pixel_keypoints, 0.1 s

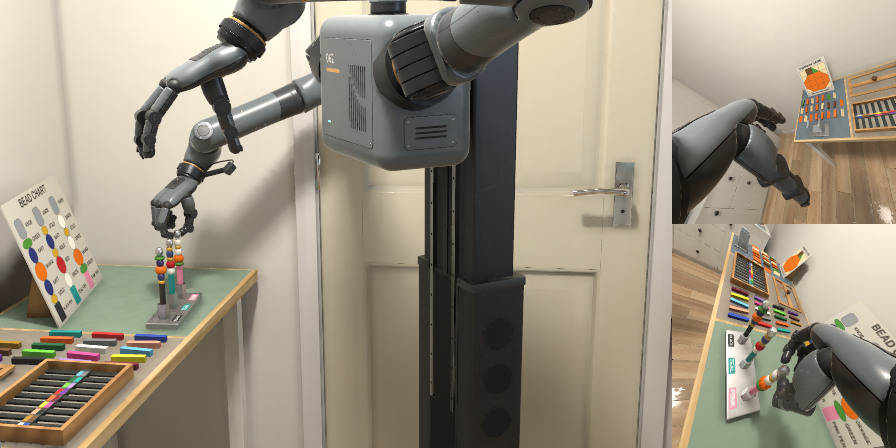R -357 30 1993, -1 98 18, -67 13 -73, 10, tips 17 28 107, 26 65 109, 6 44 75, -13 40 67. L -188 -103 1164, -4 97 22, 93 -5 37, 96, tips 17 13 122, 29 -106 123, 6 -107 125, -18 -107 121. Base. Camera 639, -2 -97 -23

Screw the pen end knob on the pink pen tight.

R336440499344517501335522496t500499500i500500500m500500499r500500500 L355240500 B500500500
